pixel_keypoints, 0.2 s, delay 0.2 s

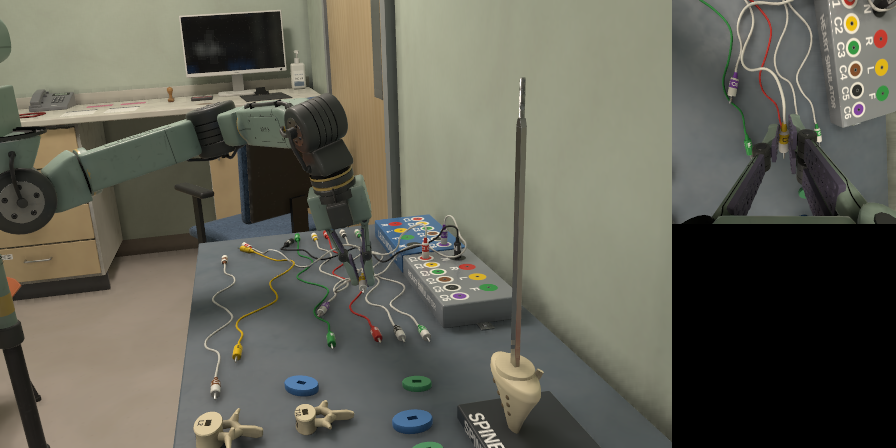R 39 74 976, 27 88 39, 96 -24 -14, 11. Base. Camera 1221, -6 -95 -30

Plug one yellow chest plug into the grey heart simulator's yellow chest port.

R512422532539511544550505541 B500500500
